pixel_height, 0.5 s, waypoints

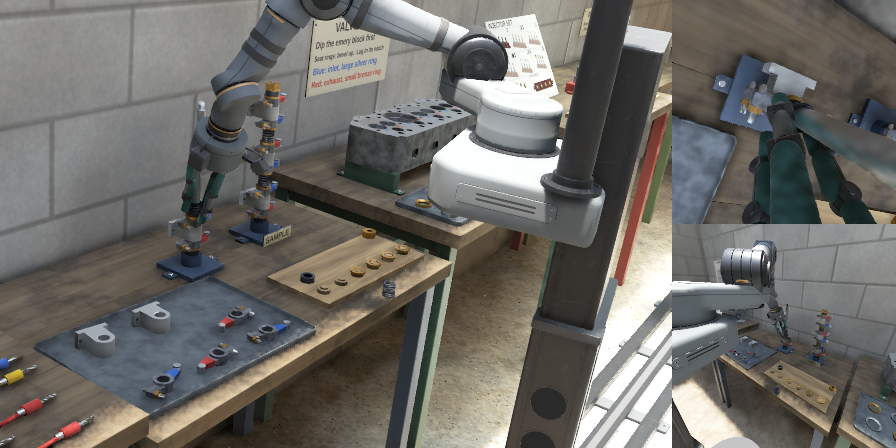R -197 673 1685, -22 92 31, -51 -38 77, 32. Base. Camera 812, 4 37 93, 99 -12 0

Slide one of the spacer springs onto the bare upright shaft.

R197208140500499500513
